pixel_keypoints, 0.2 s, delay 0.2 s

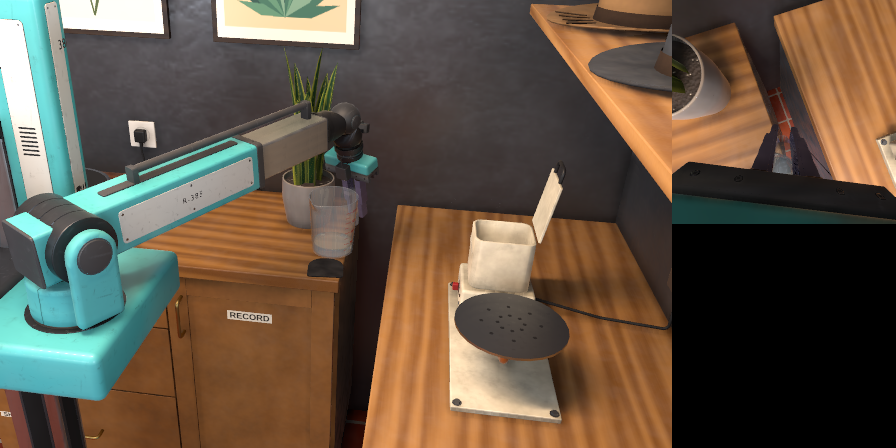R 56 -37 1683, 13 77 62, 80 29 -53, 22. Camera 848, 3 -89 -45

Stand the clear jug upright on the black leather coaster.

R510425503513481499519484506
